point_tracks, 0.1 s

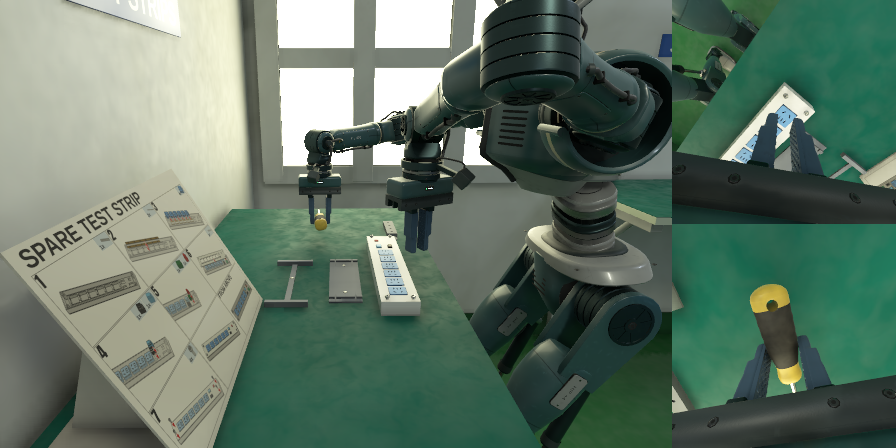R -43 -13 1195, 0 96 29, -100 2 -7, 31. L 144 36 782, 0 95 30, -88 14 -45, 15. Base. Camera 402, 0 -96 -30
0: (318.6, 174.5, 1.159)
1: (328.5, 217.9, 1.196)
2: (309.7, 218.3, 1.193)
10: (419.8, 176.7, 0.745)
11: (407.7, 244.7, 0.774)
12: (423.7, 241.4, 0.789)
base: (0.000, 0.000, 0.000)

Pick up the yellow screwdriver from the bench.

0: (328.0, 161.6, 1.119)
1: (332.3, 207.0, 1.155)
2: (324.7, 207.0, 1.155)
10: (422.5, 139.8, 0.727)
11: (410.1, 210.8, 0.755)
12: (426.4, 208.2, 0.771)
